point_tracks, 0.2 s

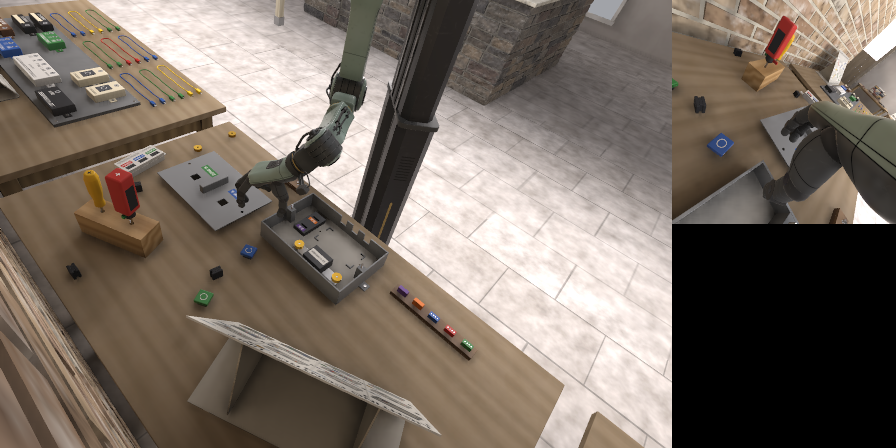R -198 -47 1044, -21 67 71, -95 -31 2, 86, tips 19 6 149, 30 111 150, 8 110 150, -13 48 79. Base. Camera 835, 17 -69 -71
0: (265.3, 171.4, 0.958)
1: (280.3, 211.6, 1.043)
2: (243.3, 199.3, 1.045)
3: (0.019, 0.006, 0.149)
4: (0.030, 0.111, 0.150)
5: (0.008, 0.110, 0.150)
6: (-0.013, 0.048, 0.079)
base: (0.000, 0.000, 0.000)

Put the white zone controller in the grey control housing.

0: (247.4, 162.6, 0.970)
1: (261.2, 203.0, 1.053)
2: (228.6, 191.0, 1.057)
3: (0.019, 0.011, 0.149)
4: (0.031, 0.105, 0.150)
5: (0.008, 0.105, 0.150)
